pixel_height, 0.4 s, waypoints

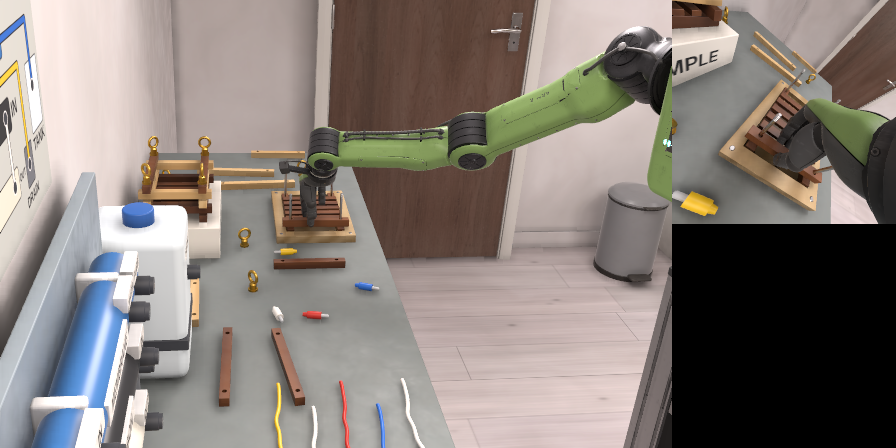R -24 742 1569, 3 100 -1, -16 2 99, 13, tips 15 33 125, 21 61 126, 4 60 126, -10 40 66. Base. Camera 784, 2 43 90, 100 -5 0

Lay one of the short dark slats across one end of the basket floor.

R309215045500500500503t500499500i499503500m499503501r500500500 B500500500
